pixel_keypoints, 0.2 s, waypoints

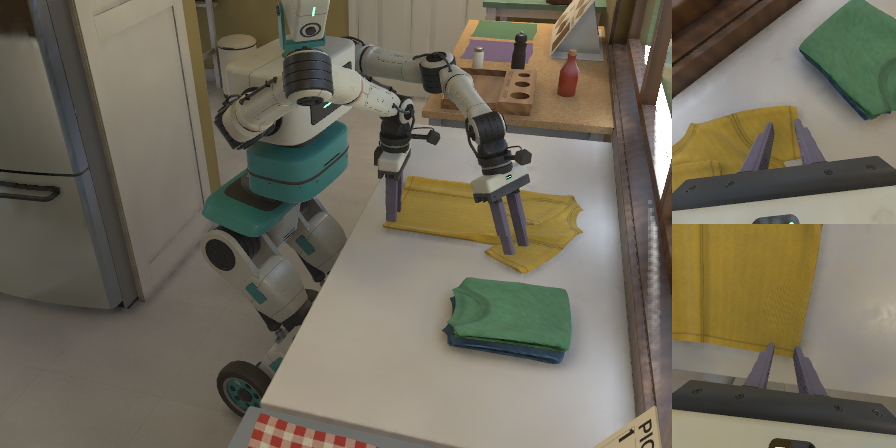R 136 -30 1557, 3 84 53, -30 52 -80, 36. L 385 44 1414, 28 93 22, -76 36 -54, 37. Base. Camera 1601, -3 -85 -53

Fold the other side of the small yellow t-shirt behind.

R556418501558478499554494502 L662458500666544500683529499 B500500500
